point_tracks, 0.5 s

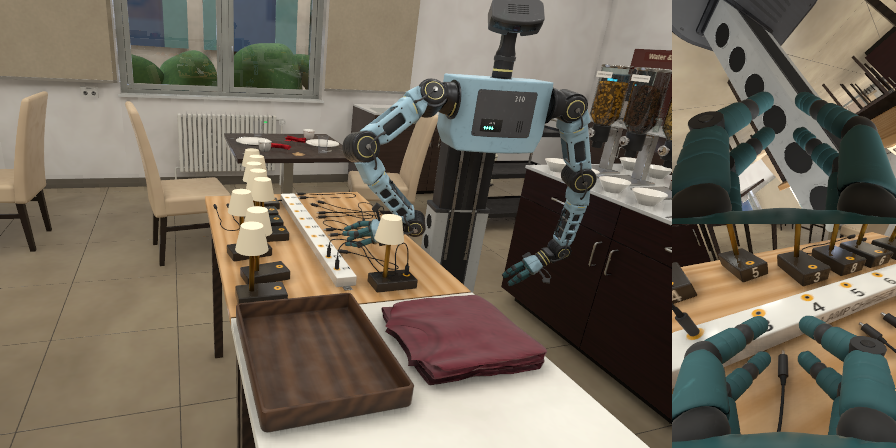R 42 40 1589, -95 19 25, 17 -35 92, 25, tips 18 -21 131, 19 21 131, -19 21 131, -19 -21 131. L 683 216 1901, -81 54 20, -39 -26 -88, 17, tips 19 17 131, 19 -17 131, -19 -16 131, -19 17 131. Base. Camera 1465, 7 -93 -36
0: (383.2, 228.3, 1.559)
1: (346.8, 237.6, 1.568)
2: (348.8, 232.5, 1.610)
3: (0.018, -0.021, 0.131)
4: (0.019, 0.021, 0.131)
5: (-0.019, 0.021, 0.131)
6: (-0.019, -0.021, 0.131)
10: (534.9, 261.6, 1.878)
11: (507.3, 276.9, 1.885)
12: (508.0, 278.4, 1.918)
13: (0.019, 0.017, 0.131)
14: (0.019, -0.017, 0.131)
15: (-0.019, -0.016, 0.131)
16: (-0.019, 0.017, 0.131)
base: (0.000, 0.000, 0.000)

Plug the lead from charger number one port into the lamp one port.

0: (382.6, 230.0, 1.560)
1: (346.2, 239.3, 1.569)
2: (348.2, 234.2, 1.611)
10: (534.9, 261.5, 1.878)
11: (507.3, 276.8, 1.885)
12: (508.0, 278.4, 1.918)
13: (0.019, 0.016, 0.131)
15: (-0.019, -0.017, 0.131)
